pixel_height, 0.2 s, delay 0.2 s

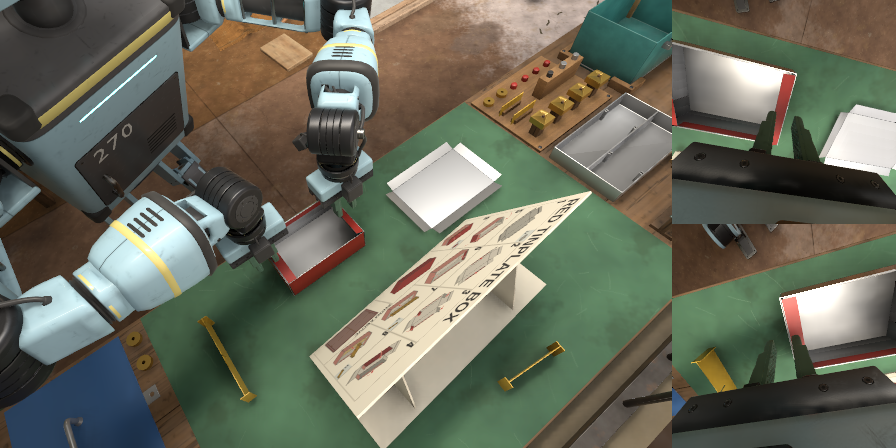R -197 649 307, 0 100 -1, 81 1 59, 23. L -46 641 414, 0 100 1, 80 0 59, 23. Base. Camera 725, -8 86 50, 100 10 0

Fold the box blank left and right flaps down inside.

R269257075500499500500 L345205082 B500500500
